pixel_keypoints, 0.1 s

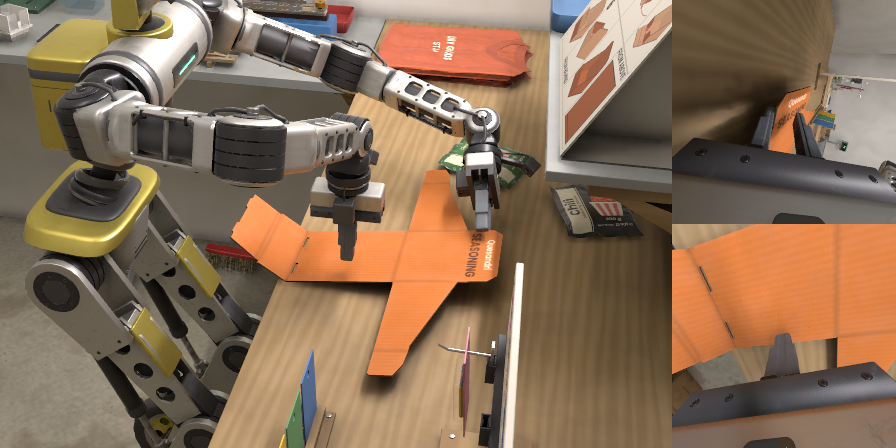R 18 44 1596, 0 85 53, 98 10 -16, 0. L 246 10 1659, -7 86 -50, -23 -50 -83, 28. Base. Camera 950, 1 -85 -53

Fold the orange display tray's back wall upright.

R507442519499535519513537518 L645418500644497500647518500 B500500500
